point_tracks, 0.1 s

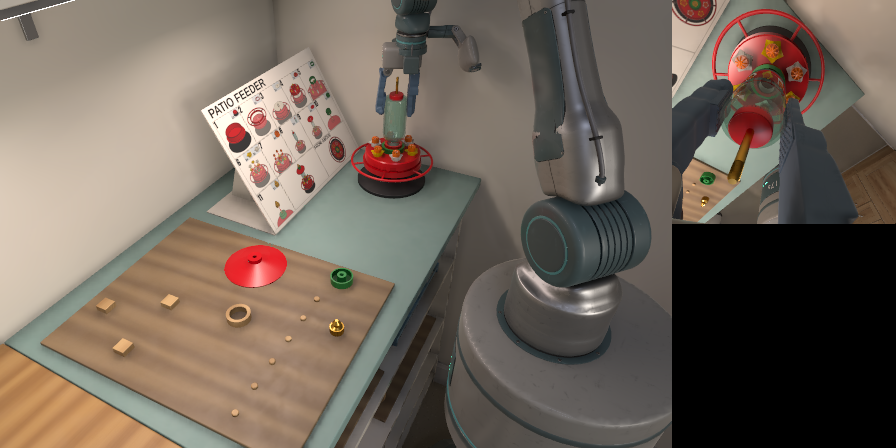R 163 -264 1166, 3 80 60, 100 0 -5, 51. Base. Camera 694, -1 -79 -61
0: (409.0, 56.4, 1.094)
1: (390.2, 108.5, 1.167)
2: (421.3, 108.3, 1.164)
base: (0.000, 0.000, 0.000)

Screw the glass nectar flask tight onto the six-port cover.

0: (409.5, 57.5, 1.087)
1: (392.4, 107.9, 1.168)
2: (419.4, 111.7, 1.149)
